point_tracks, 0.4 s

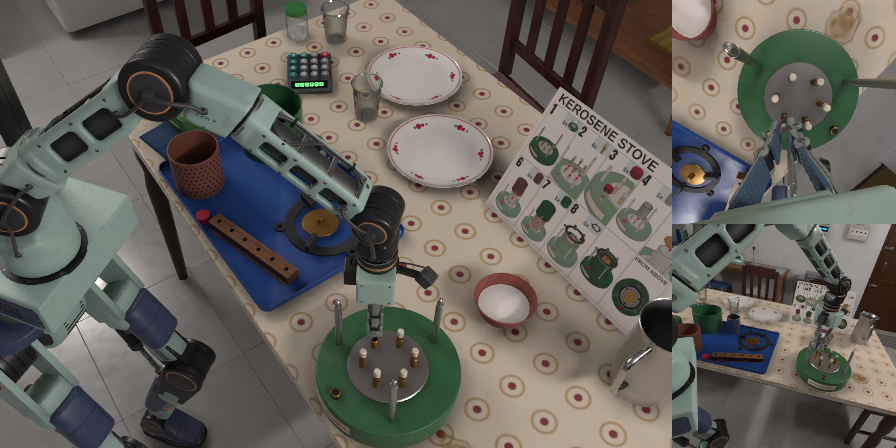R 67 170 1240, 2 65 76, -8 76 -64, 11. Base. Camera 1958, -2 -65 -76
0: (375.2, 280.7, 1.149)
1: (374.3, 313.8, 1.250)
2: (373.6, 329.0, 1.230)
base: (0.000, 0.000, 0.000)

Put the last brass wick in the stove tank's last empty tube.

0: (374.5, 289.2, 1.166)
1: (373.6, 322.1, 1.266)
2: (373.0, 335.1, 1.249)
